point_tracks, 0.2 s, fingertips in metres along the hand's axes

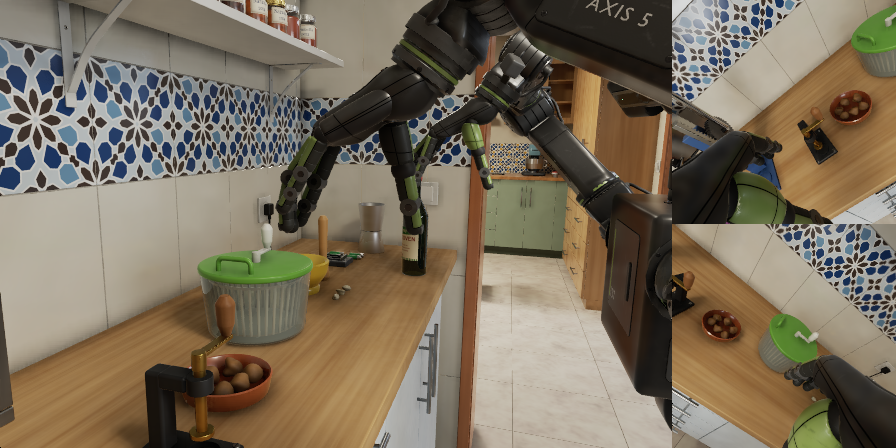R 189 -70 817, 0 99 17, -94 -6 32, 96, tips 15 -12 123, 21 106 124, 4 106 125, -13 107 122, -28 104 102. L 23 -2 459, 0 99 17, 95 6 -32, 95, tips 39 -1 125, 22 -111 122, 4 -112 125, -13 -109 121, -28 -104 102. Camera 1294, 1 -99 -17
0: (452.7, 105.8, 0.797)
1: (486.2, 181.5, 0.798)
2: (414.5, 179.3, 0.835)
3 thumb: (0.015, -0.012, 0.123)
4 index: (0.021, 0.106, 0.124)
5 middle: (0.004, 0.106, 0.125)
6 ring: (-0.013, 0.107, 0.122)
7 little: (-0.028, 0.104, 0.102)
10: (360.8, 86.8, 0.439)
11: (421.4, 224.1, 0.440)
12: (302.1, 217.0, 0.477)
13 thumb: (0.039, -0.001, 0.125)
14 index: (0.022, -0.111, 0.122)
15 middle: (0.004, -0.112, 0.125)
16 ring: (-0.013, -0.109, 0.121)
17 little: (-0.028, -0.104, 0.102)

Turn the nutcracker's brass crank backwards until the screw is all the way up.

0: (452.8, 105.8, 0.796)
1: (486.2, 181.5, 0.798)
2: (414.5, 179.3, 0.835)
10: (361.1, 86.7, 0.439)
11: (395.6, 222.5, 0.448)
12: (325.1, 218.3, 0.470)
13 thumb: (0.070, -0.088, 0.084)
14 index: (0.027, -0.141, 0.100)
15 middle: (0.004, -0.150, 0.106)
16 ring: (-0.016, -0.139, 0.103)
17 little: (-0.036, -0.117, 0.092)
